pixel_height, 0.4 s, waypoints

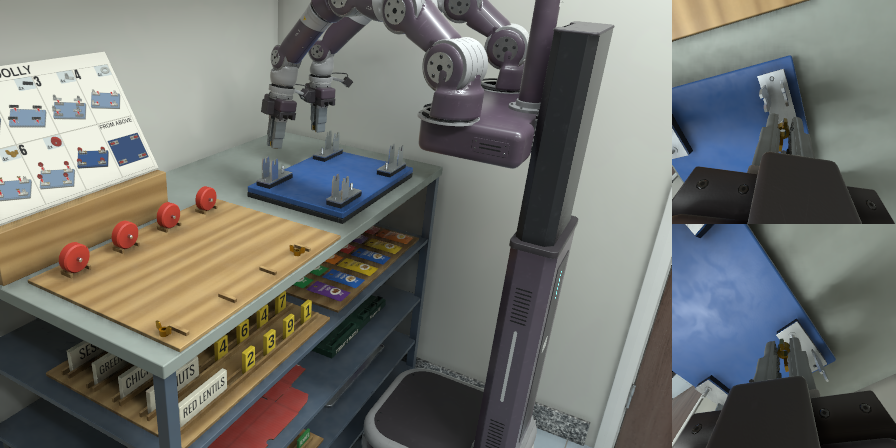R -29 494 1772, -1 100 0, -57 -1 82, 15. L -141 492 1588, -12 99 -8, -57 0 82, 15. Base. Camera 634, 2 42 91, 100 -5 0

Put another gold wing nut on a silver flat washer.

R317126140500500500494 L273142142500500500494 B500468500
